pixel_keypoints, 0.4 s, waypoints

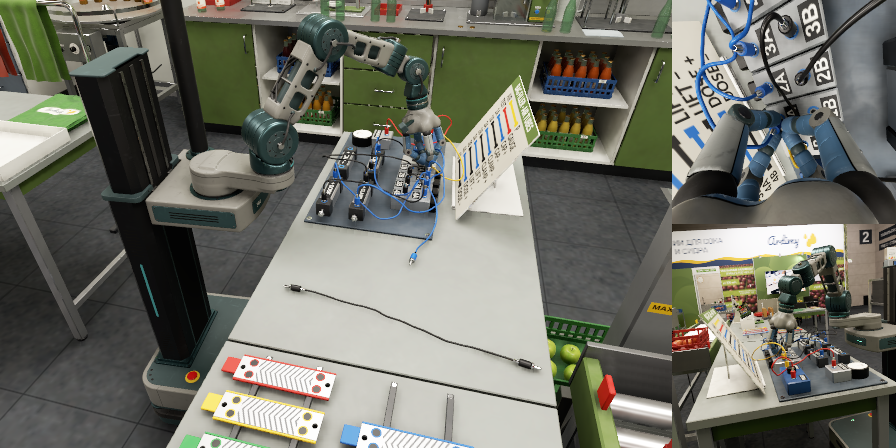R 264 -188 1378, 22 87 45, -16 -42 89, 9, tips 0 -19 157, 9 0 153, 0 9 153, -18 0 157. Base. Camera 1584, -1 -81 -59

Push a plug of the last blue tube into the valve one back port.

R582351504589410507587407501t500521488i479500486m500479486r531500480 B501500500
